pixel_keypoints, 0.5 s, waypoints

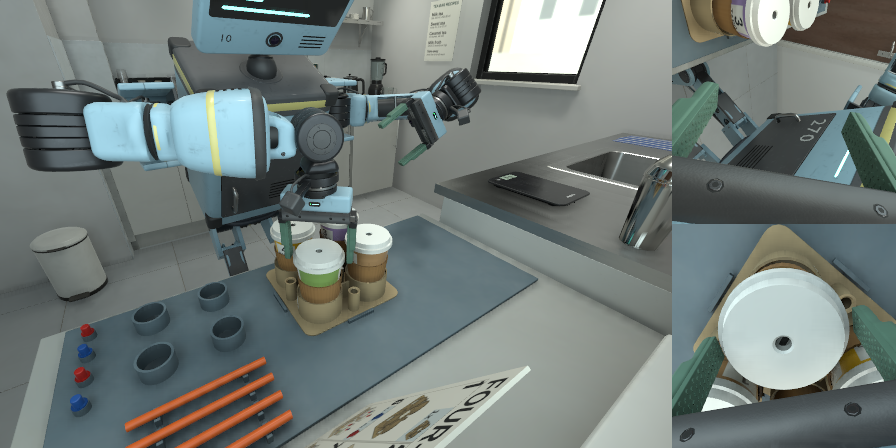R -30 52 539, 0 88 47, -99 -6 11, 101. L 139 -192 710, -77 63 -5, -53 -69 -49, 97. Base. Camera 446, 1 -88 -48

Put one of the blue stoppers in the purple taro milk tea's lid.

R457414436485518448440513441 L595332500547349503566406498 B500500500
